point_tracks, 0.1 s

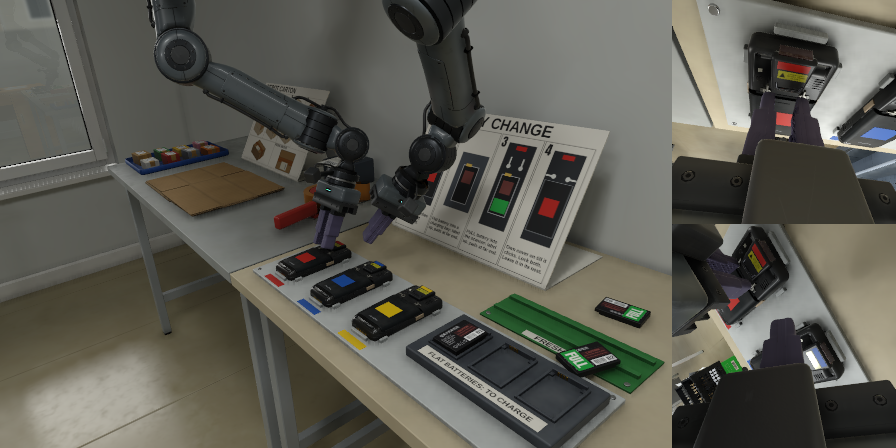R 68 22 991, -51 71 48, 86 40 32, 0. L -25 36 1045, -27 95 14, 58 28 -76, 18. Base. Camera 489, -8 -92 -40
0: (403.6, 189.1, 0.934)
1: (364.7, 231.8, 0.988)
2: (373.0, 235.7, 0.995)
10: (338.5, 185.2, 1.028)
11: (328.6, 242.7, 1.031)
12: (318.3, 237.2, 1.060)
base: (0.000, 0.000, 0.000)

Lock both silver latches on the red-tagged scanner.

0: (403.7, 189.0, 0.934)
1: (364.9, 231.6, 0.988)
2: (373.2, 235.5, 0.995)
10: (339.0, 187.8, 1.032)
11: (328.9, 245.1, 1.034)
12: (318.6, 239.6, 1.063)
